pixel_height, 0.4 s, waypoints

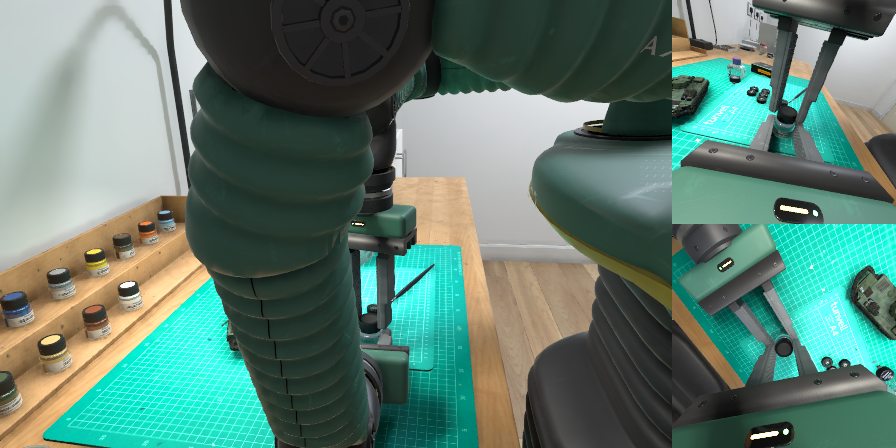R 28 304 545, 0 100 0, -89 0 45, 30. L 27 337 537, 18 28 94, 98 0 -19, 32. Camera 358, -2 31 95, 100 5 0

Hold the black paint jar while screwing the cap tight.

R369315052500500500494 L368338022500500500469
